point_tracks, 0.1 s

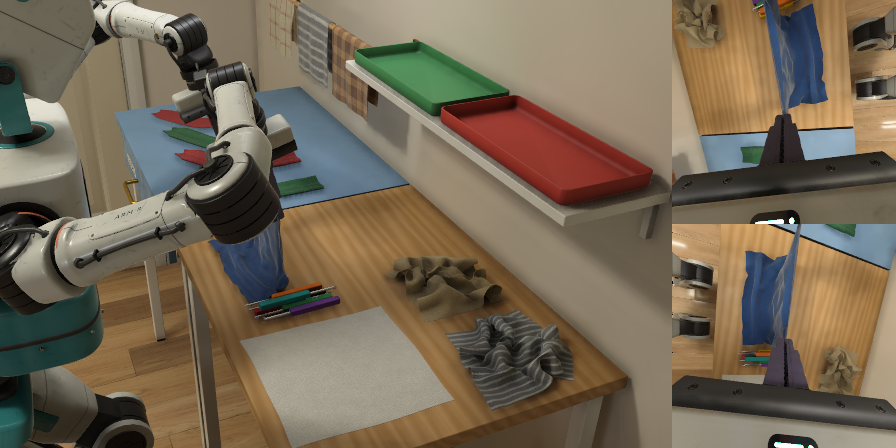R -105 -21 1282, 19 70 69, 89 -43 19, 2. L -186 -114 1445, 30 84 44, -89 42 -19, 2. Base. Camera 1554, 0 -87 -50
0: (254.7, 157.1, 1.199)
1: (267.3, 213.5, 1.280)
2: (279.1, 207.9, 1.284)
10: (214.1, 105.9, 1.392)
11: (232.3, 165.8, 1.443)
12: (243.0, 161.0, 1.447)
base: (0.000, 0.000, 0.000)

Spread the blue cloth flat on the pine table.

0: (266.3, 162.7, 1.211)
1: (276.8, 218.5, 1.292)
2: (287.4, 213.8, 1.296)
10: (223.9, 111.2, 1.405)
11: (239.5, 171.0, 1.454)
12: (251.2, 166.2, 1.459)
